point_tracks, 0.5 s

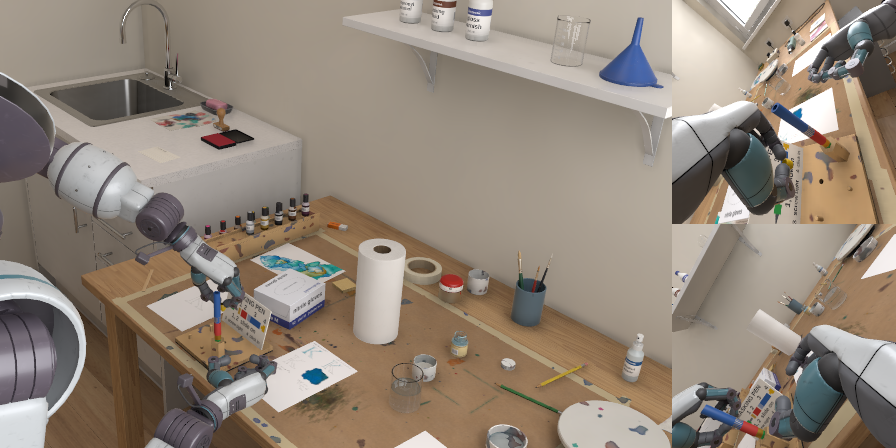R -203 281 1654, -17 -41 89, 98 2 20, 21, tips 24 29 133, 25 87 135, 8 55 93. L -254 183 1800, 14 78 61, -93 -11 36, 0, tips 24 -42 133, 27 -70 136, 9 -55 83. Base. Camera 1854, 5 -89 -44
0: (242.5, 391.3, 1.546)
1: (228.7, 357.0, 1.650)
2: (248.5, 356.7, 1.658)
3: (0.024, 0.029, 0.133)
4: (0.025, 0.087, 0.135)
5: (0.008, 0.055, 0.093)
10: (211.6, 263.6, 1.727)
11: (220.2, 302.4, 1.803)
12: (227.9, 303.7, 1.796)
13: (0.024, -0.042, 0.133)
14: (0.027, -0.070, 0.136)
15: (0.009, -0.055, 0.083)
base: (0.000, 0.000, 0.000)

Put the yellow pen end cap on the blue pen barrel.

0: (242.4, 391.6, 1.546)
1: (228.6, 357.4, 1.650)
2: (248.4, 357.0, 1.658)
10: (207.1, 233.9, 1.655)
11: (216.0, 275.7, 1.731)
12: (223.9, 277.0, 1.724)
13: (0.024, -0.048, 0.131)
14: (0.028, -0.065, 0.133)
15: (0.009, -0.056, 0.079)
